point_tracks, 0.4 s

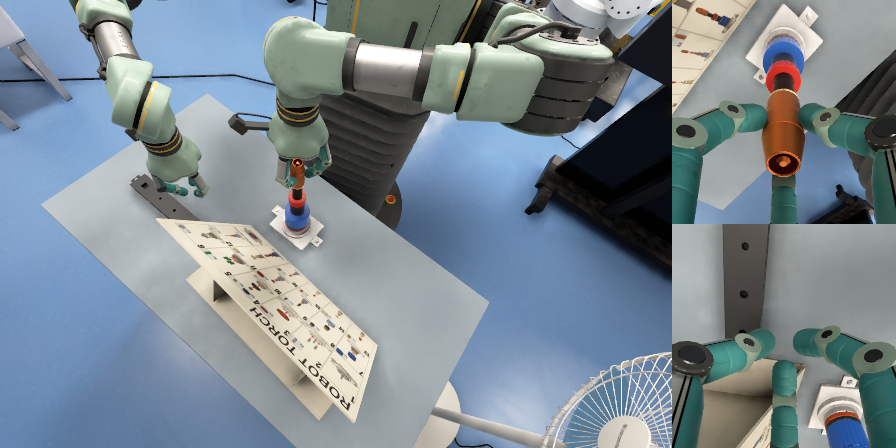R -313 -78 676, -12 41 90, 86 -41 30, 16, tips 0 -16 147, 14 8 146, -14 8 147. L -72 -98 583, -12 41 90, -51 -80 30, 24, tips 0 20 146, 17 -12 146, -17 -10 146. Base. Camera 744, 12 -42 -90
0: (170.0, 152.7, 0.567)
1: (181.5, 189.9, 0.670)
2: (198.1, 183.7, 0.681)
3: (0.000, -0.016, 0.147)
4: (0.014, 0.008, 0.146)
5: (-0.014, 0.008, 0.147)
10: (297.0, 125.3, 0.474)
11: (291.0, 161.4, 0.589)
12: (302.2, 179.2, 0.576)
13: (0.000, 0.020, 0.146)
14: (0.017, -0.012, 0.146)
15: (-0.017, -0.010, 0.146)
base: (0.000, 0.000, 0.000)

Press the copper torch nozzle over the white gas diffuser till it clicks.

0: (170.0, 152.7, 0.567)
1: (181.5, 189.9, 0.670)
2: (198.2, 183.7, 0.681)
5: (-0.013, 0.008, 0.147)
10: (297.0, 123.8, 0.473)
11: (290.0, 158.6, 0.589)
12: (303.2, 179.7, 0.573)
13: (0.000, 0.024, 0.146)
14: (0.021, -0.014, 0.147)
15: (-0.021, -0.012, 0.146)
